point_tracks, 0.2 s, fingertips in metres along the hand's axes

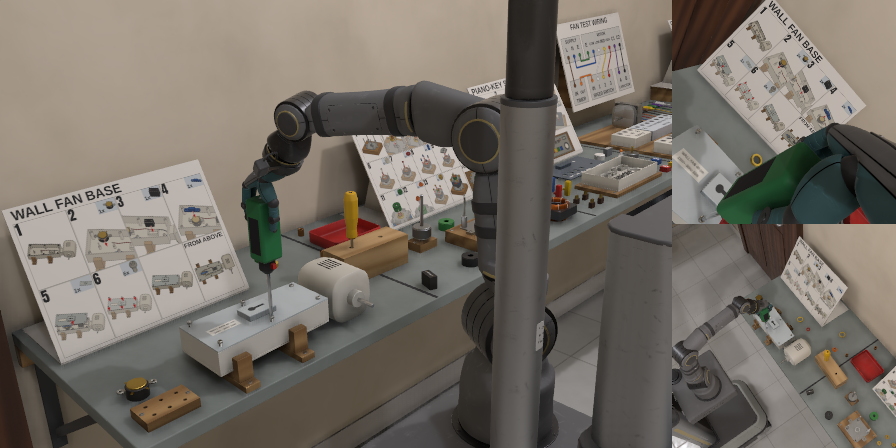R -122 -2 1243, 6 94 32, -68 -20 71, 36, tips 12 14 104, 17 63 105, 4 63 106. Base. Camera 703, -5 -93 -36
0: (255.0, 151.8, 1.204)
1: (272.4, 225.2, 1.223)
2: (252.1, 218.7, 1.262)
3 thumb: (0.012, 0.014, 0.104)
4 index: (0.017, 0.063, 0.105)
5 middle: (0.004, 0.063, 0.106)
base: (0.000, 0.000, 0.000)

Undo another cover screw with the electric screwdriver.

0: (254.4, 146.3, 1.200)
1: (269.3, 219.1, 1.224)
2: (254.2, 214.4, 1.253)
3 thumb: (0.015, 0.047, 0.094)
4 index: (0.017, 0.041, 0.099)
5 middle: (0.004, 0.052, 0.103)
